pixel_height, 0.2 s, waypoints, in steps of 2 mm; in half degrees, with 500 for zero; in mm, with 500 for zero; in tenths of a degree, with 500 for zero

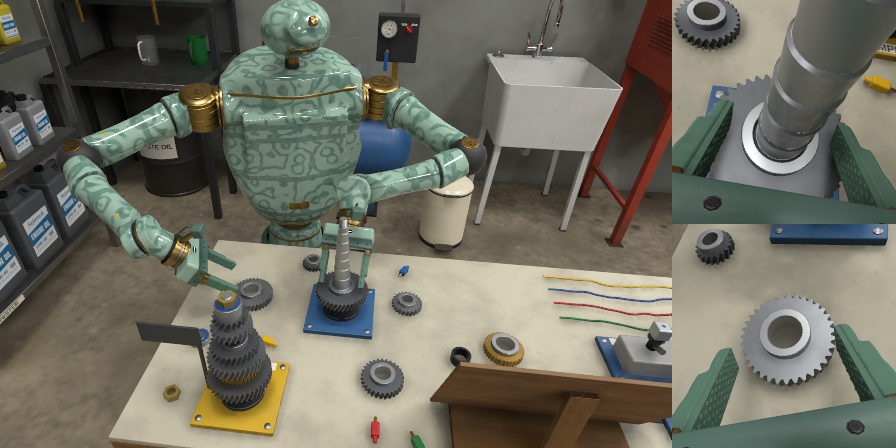R -230 680 771, 74 65 18, 24 0 -97, 75. L 22 660 738, -15 64 -75, -98 1 20, 76. Base. Camera 1534, 1 57 82, 100 -1 0

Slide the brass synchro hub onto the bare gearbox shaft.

R230275427 L341279437500499499503
